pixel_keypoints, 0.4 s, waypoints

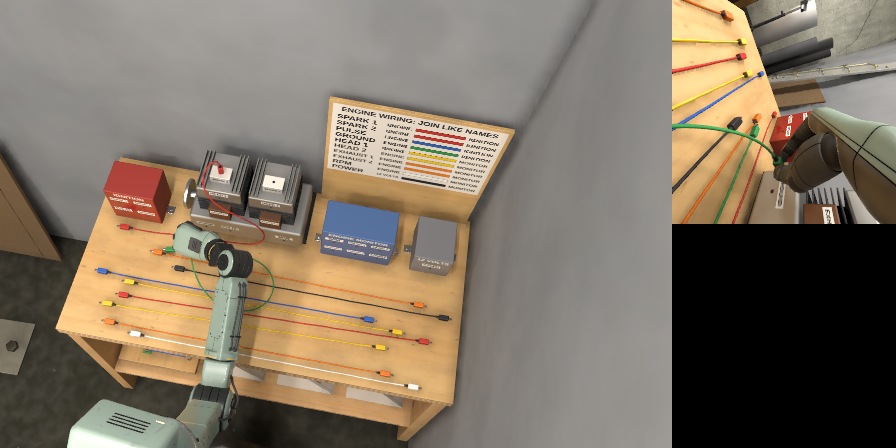R -390 35 1813, -9 -23 97, -96 -23 -14, 0, tips 18 45 148, 21 71 150, 8 54 76, -14 51 67. Base. Camera 1746, 6 -44 -90

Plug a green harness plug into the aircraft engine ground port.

R354531502363516501356513501t506515495i503483494m500501498r500501499 B500500500
